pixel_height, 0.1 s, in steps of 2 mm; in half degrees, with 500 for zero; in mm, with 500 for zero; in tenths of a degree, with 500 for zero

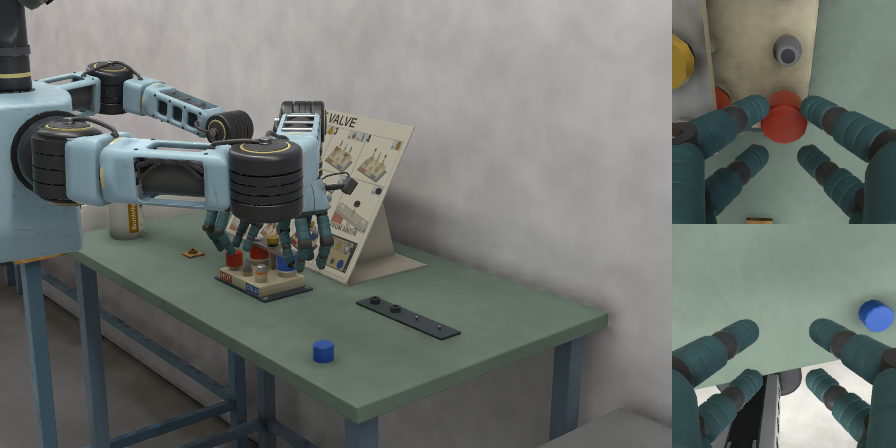R -54 450 1413, -1 100 0, 41 0 -91, 29, tips 18 -23 131, 19 23 131, -19 22 131, -19 -22 131. L -198 505 1673, 0 100 0, -76 0 -65, 18, tips 18 17 131, 19 -17 131, -19 -18 131, -19 17 131. Base. Camera 1354, 0 27 96, 100 1 0

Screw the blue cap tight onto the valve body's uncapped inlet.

R304257452t500501500i500500500m500500500r500500500 L232234434500500500499t500500500i500500500m500500500r500500500 B500500500
